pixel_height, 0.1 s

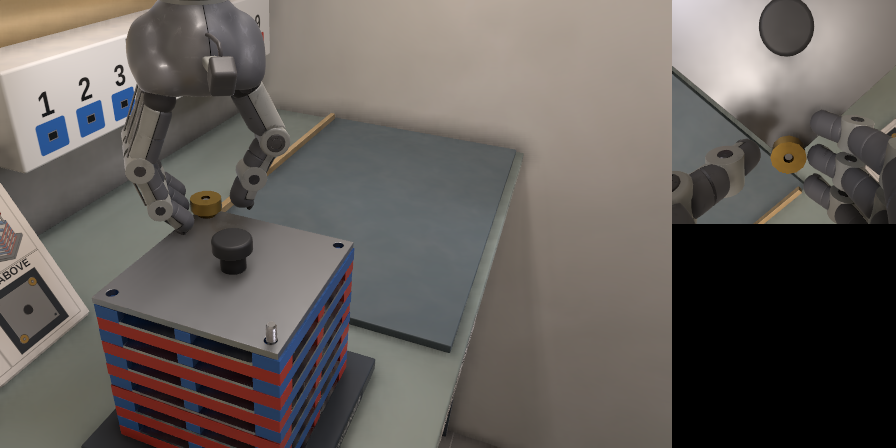R -111 262 496, 0 100 0, -94 0 -34, 39, tips 0 -32 176, 30 30 178, 0 30 178, -30 29 178. Base. Camera 462, 2 51 86, 100 -4 0

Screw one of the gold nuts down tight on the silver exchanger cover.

R207189200500469500477t500513500i500488500m500488500r500488500 B500500500
